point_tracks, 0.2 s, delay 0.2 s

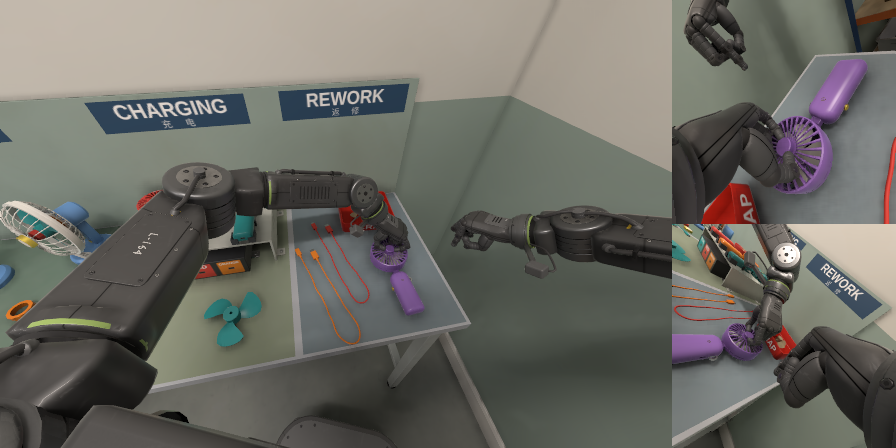R 271 43 537, -23 50 83, -68 -69 23, 0, tips 18 37 68, 15 40 104, 5 36 62, -8 33 56, -19 33 50. L 140 70 619, 0 70 71, -99 -10 10, 10, tips 14 -23 91, 15 -54 91, 5 -38 52, -9 -36 47, -18 -35 43. Base. Camera 530, 0 -70 -71
0: (497.4, 213.5, 0.437)
1: (458.3, 245.1, 0.535)
2: (451.3, 238.8, 0.540)
3: (0.018, 0.037, 0.068)
4: (0.015, 0.040, 0.104)
5: (0.005, 0.036, 0.062)
6: (-0.008, 0.033, 0.056)
7: (-0.019, 0.033, 0.050)
10: (397.2, 216.6, 0.534)
11: (382.9, 249.0, 0.621)
12: (394.7, 250.3, 0.618)
13: (0.014, -0.023, 0.091)
14: (0.015, -0.054, 0.091)
15: (0.005, -0.038, 0.052)
16: (-0.009, -0.036, 0.047)
17: (-0.018, -0.035, 0.043)
base: (0.000, 0.000, 0.000)

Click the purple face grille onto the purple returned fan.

0: (497.1, 213.4, 0.438)
1: (458.1, 245.0, 0.536)
2: (451.1, 238.7, 0.540)
3: (0.018, 0.037, 0.067)
4: (0.014, 0.040, 0.105)
7: (-0.019, 0.033, 0.051)
10: (395.7, 222.3, 0.546)
11: (383.7, 253.6, 0.633)
12: (391.4, 254.5, 0.631)
13: (0.015, -0.031, 0.088)
14: (0.017, -0.044, 0.088)
17: (-0.018, -0.034, 0.043)
